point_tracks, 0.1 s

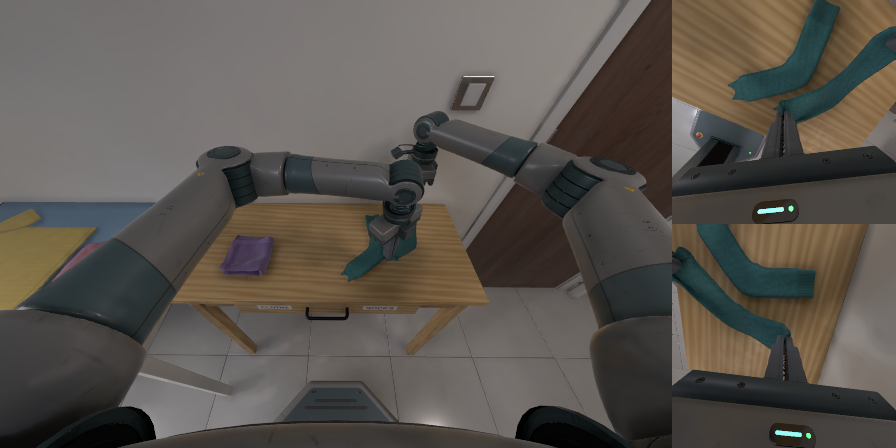R 254 -67 771, 1 73 69, -1 -69 73, 3. L 151 81 638, 8 62 78, 80 -50 32, 3. Base. Head 0 48. Camera 1416, 0 -67 -75
0: (417.4, 172.7, 0.689)
1: (409.6, 205.6, 0.762)
2: (408.0, 201.4, 0.779)
10: (393.4, 225.8, 0.545)
11: (391.0, 249.3, 0.642)
12: (385.1, 253.7, 0.635)
base: (0.000, 0.000, 0.000)
head: (-0.002, 0.837)

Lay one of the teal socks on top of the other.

0: (398.8, 176.3, 0.694)
1: (392.9, 208.3, 0.768)
2: (391.2, 204.2, 0.785)
10: (374.6, 232.8, 0.552)
11: (374.0, 255.4, 0.649)
12: (369.0, 259.5, 0.641)
head: (-0.003, 0.838)
